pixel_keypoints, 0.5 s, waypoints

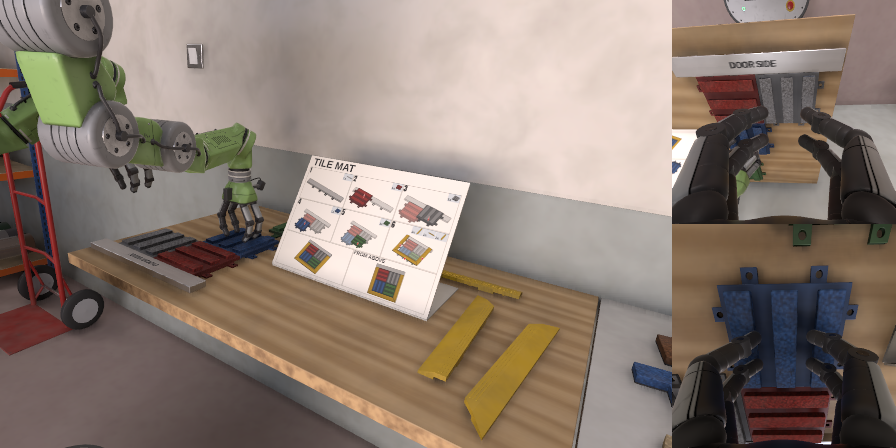R -264 24 1194, -6 94 32, 83 22 -51, 50, tips 19 -32 147, 18 33 147, -18 34 147, -18 -34 147. L -495 -101 1060, 9 90 42, -79 -20 59, 35, tips 18 26 147, 18 -25 146, -18 -26 146, -18 26 146. Base. Camera 1227, 6 -95 -31

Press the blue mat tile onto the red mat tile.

R402436486385496480419504491t500484500i500516500m500515500r500486499 L285366499295435497304439501t500500500i500500500m500500500r500500500 B500500500
